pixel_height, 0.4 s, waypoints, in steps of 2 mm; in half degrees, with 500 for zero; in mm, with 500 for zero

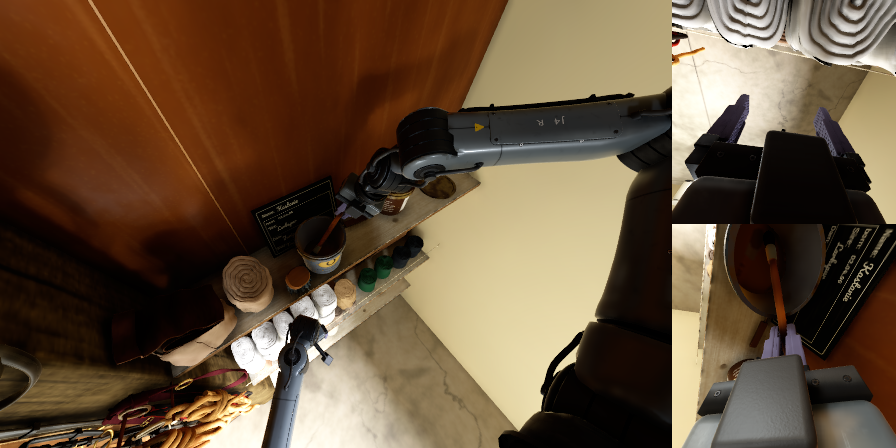R 18 436 374, -38 87 31, -84 -47 28, 10. L -86 885 143, 0 100 0, 83 0 56, 94. Camera 1867, 0 80 61, 100 0 0

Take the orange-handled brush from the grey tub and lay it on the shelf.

R356179759480515507490 L311342491
